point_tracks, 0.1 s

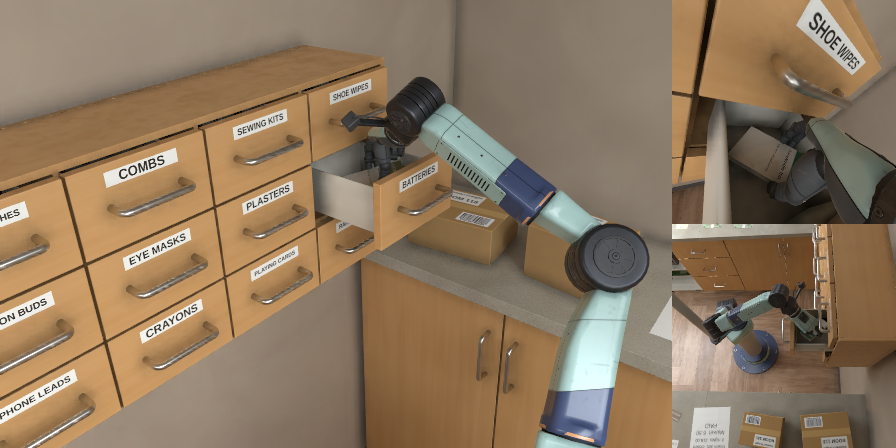R 82 -96 1266, -6 79 61, -19 -61 77, 57, tips 15 11 124, 23 84 125, 6 82 125, -10 42 56, -22 41 51. Camera 1785, -4 -89 -46
0: (383.2, 119.8, 1.193)
1: (381.5, 185.2, 1.236)
2: (372.2, 163.7, 1.296)
3: (0.015, 0.011, 0.124)
4: (0.023, 0.084, 0.125)
5: (0.006, 0.082, 0.125)
6: (-0.010, 0.042, 0.056)
7: (-0.022, 0.041, 0.051)

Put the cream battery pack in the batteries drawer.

0: (379.6, 123.6, 1.211)
1: (374.8, 187.3, 1.251)
2: (371.5, 171.9, 1.302)
3: (0.016, 0.031, 0.121)
4: (0.023, 0.074, 0.125)
5: (0.006, 0.072, 0.123)
6: (-0.010, 0.042, 0.057)
7: (-0.021, 0.041, 0.052)
